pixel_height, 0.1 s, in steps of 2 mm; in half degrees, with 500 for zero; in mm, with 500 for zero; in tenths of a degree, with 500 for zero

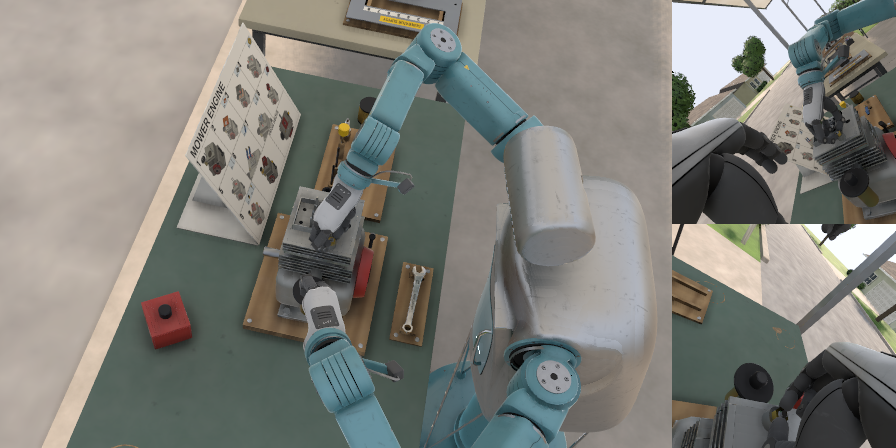R 90 1168 800, -3 100 -3, -68 -4 -73, 3, tips 17 32 106, 18 57 108, 6 43 74. L 62 1042 564, -8 94 33, 22 34 -91, 82, tips 15 2 125, 21 -96 126, 4 -96 125. Base. Camera 2169, 7 81 58, 100 -9 0

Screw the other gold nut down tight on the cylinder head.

R329242500500519500497t502517491i503485489m500500498 L316319564t500500500i500500500m500499500 B500500500
